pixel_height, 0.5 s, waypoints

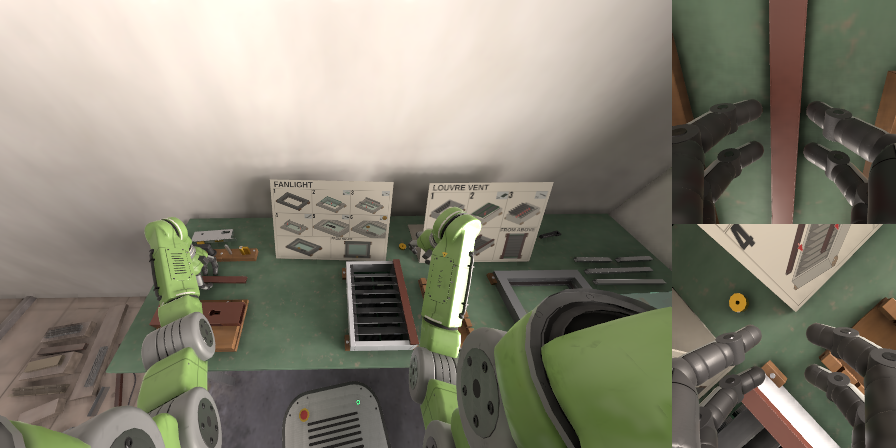R 292 616 409, 10 93 36, 73 18 -66, 33, tips 18 -24 146, 18 25 147, -18 24 147, -18 -24 146. L -455 724 373, 0 100 0, 1 0 100, 33, tips 18 24 147, 18 -24 147, -18 -24 146, -18 25 146. Base. Camera 744, 0 76 65, 100 0 0

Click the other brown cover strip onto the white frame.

R424251129500500500499t500501500i500500500m500501499r500500500 L207278012500500500496t500497500i500503500m500502500r500498500 B500500500
